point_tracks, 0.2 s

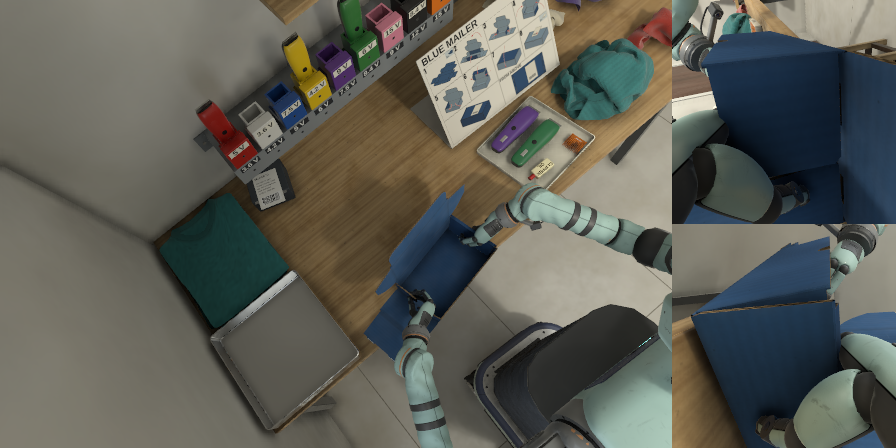R 355 27 1249, -34 2 94, -68 69 -26, 11, tips 13 29 103, 18 52 104, 4 53 104. L 200 192 1218, -32 -39 86, -72 69 5, 0, tips 14 -34 104, 17 -44 105, 5 -44 104. Base. Camera 1268, -19 -34 -92
0: (496.9, 233.0, 1.136)
1: (470.6, 229.1, 1.253)
2: (463.7, 237.1, 1.245)
3: (0.013, 0.029, 0.103)
4: (0.018, 0.052, 0.104)
5: (0.004, 0.053, 0.104)
10: (434.5, 322.8, 1.115)
11: (408.6, 298.9, 1.218)
12: (414.1, 293.7, 1.217)
13: (0.014, -0.034, 0.104)
14: (0.017, -0.044, 0.105)
15: (0.005, -0.044, 0.104)
base: (0.000, 0.000, 0.000)

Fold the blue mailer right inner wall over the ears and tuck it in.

0: (496.7, 233.9, 1.141)
1: (469.3, 231.3, 1.256)
2: (464.8, 236.5, 1.251)
3: (0.014, 0.045, 0.097)
4: (0.018, 0.041, 0.101)
5: (0.004, 0.047, 0.102)
10: (434.2, 322.7, 1.118)
11: (408.6, 299.1, 1.223)
12: (414.1, 293.9, 1.222)
13: (0.020, -0.061, 0.089)
14: (0.016, -0.026, 0.096)
15: (0.004, -0.032, 0.097)
